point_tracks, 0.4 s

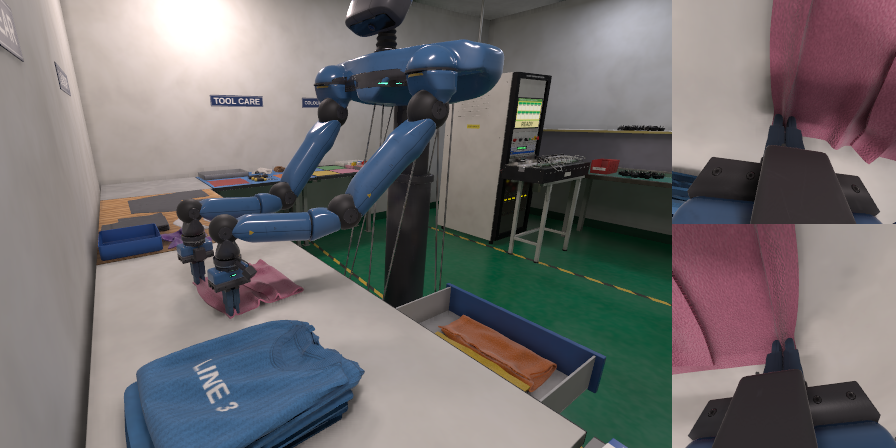R -434 175 1083, 1 96 29, -76 20 -63, 6. L -277 227 910, 0 96 29, 75 -19 63, 6. Base. Camera 1278, -1 -96 -29
0: (193.5, 242.7, 1.048)
1: (202.4, 277.0, 1.091)
2: (194.2, 279.4, 1.075)
10: (227.4, 266.7, 0.875)
11: (235.9, 306.4, 0.918)
12: (226.9, 309.7, 0.902)
base: (0.000, 0.000, 0.000)

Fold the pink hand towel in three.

0: (196.2, 243.2, 1.053)
1: (204.2, 277.4, 1.095)
2: (197.9, 279.3, 1.082)
10: (230.3, 267.1, 0.881)
11: (239.0, 306.5, 0.924)
12: (229.7, 309.9, 0.907)
